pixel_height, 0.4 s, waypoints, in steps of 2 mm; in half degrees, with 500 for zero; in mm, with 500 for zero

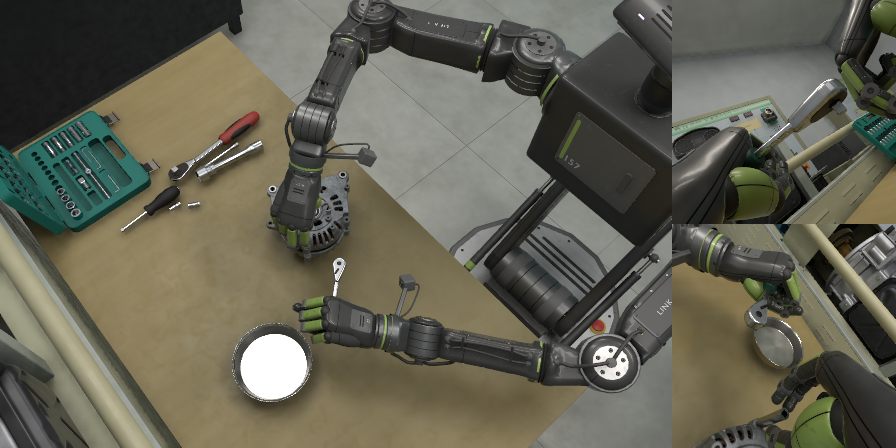R -66 1066 555, -2 100 -2, -31 -2 -95, 20, tips 15 29 124, 24 64 125, 6 64 125, -10 40 66, -21 39 59. L -77 1063 388, -89 46 8, 45 89 -7, 0, tips 24 -67 106, 21 -45 62, 6 -40 64, -10 -39 62, -18 -34 50. Camera 1968, -1 88 47, 100 1 0

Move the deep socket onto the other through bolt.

R304232450501501499484t500508500i500491500m500490500r500500500l500500500 L296316452500500500500t501483485i499505498m500500500r499498497l502497500
